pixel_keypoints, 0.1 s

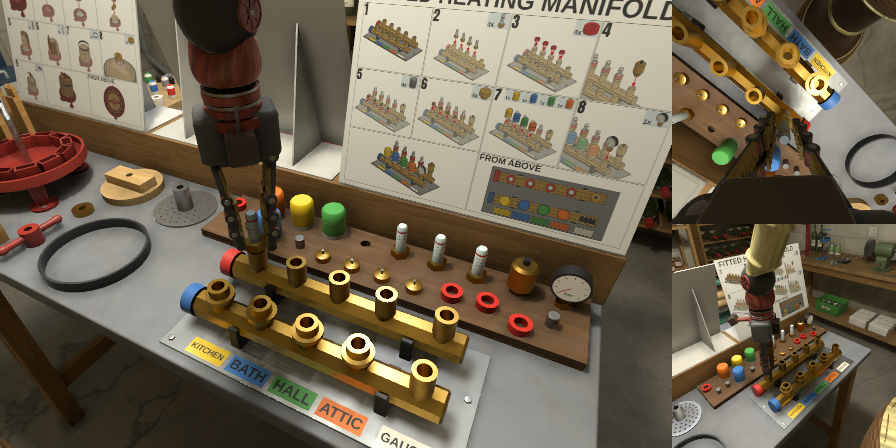R -112 12 586, 1 80 60, -96 18 -22, 26. Base. Camera 1322, -2 -80 -60

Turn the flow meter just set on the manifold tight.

R406393500438506502398517498
